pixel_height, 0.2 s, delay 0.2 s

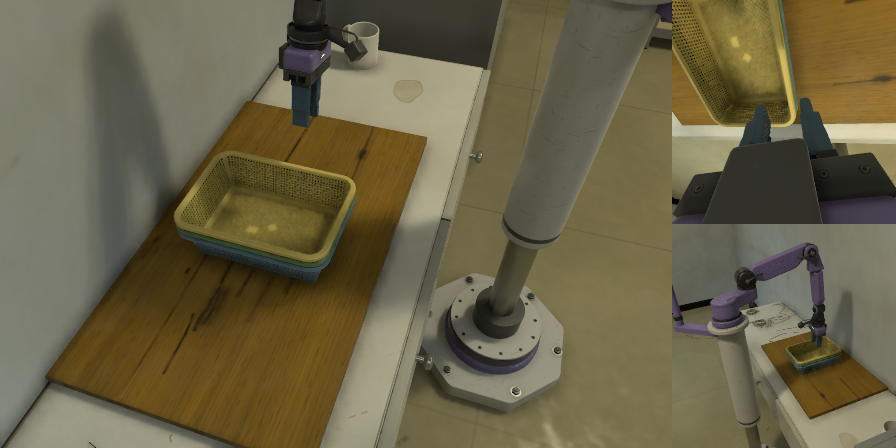R -58 603 795, -7 98 -21, 31 22 92, 36. Camera 833, -1 75 67, 100 1 0

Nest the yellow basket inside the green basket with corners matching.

done
